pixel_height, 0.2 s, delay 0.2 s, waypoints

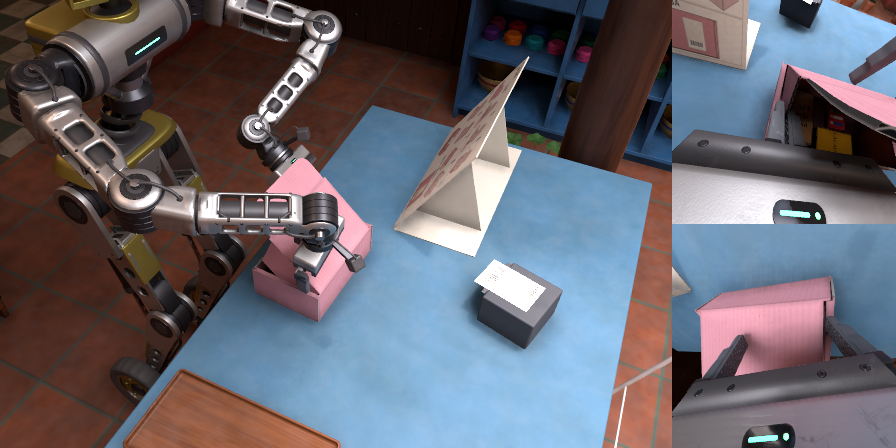R -20 916 825, -1 94 35, -46 30 -83, 110. L -14 920 1000, 71 58 -39, -46 -4 -89, 2. Base. Camera 1023, 1 70 71, 100 -1 0

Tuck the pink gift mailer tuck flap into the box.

R318265093500500500501 L318195115500500501516 B499500500
